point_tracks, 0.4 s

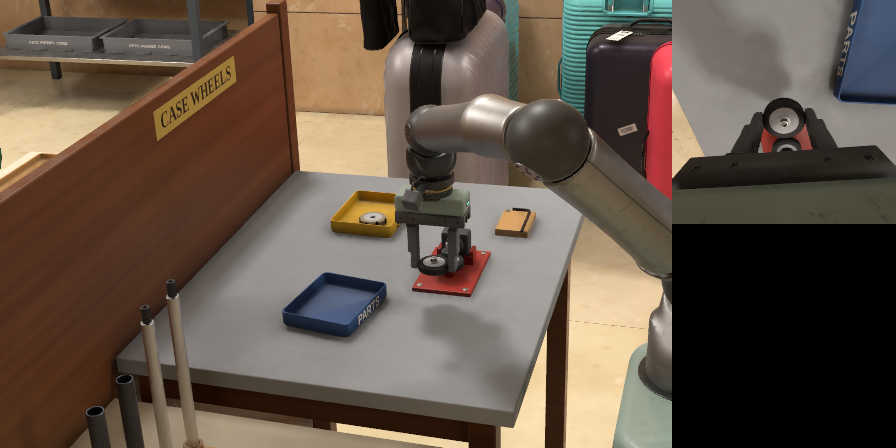R 157 60 1795, 6 91 42, -94 -9 32, 51. Base. Camera 885, -6 -91 -42
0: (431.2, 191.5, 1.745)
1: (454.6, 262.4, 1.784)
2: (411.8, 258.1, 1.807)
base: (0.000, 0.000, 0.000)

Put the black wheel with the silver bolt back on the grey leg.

0: (442.8, 160.0, 1.794)
1: (462.8, 229.4, 1.834)
2: (426.5, 226.3, 1.854)
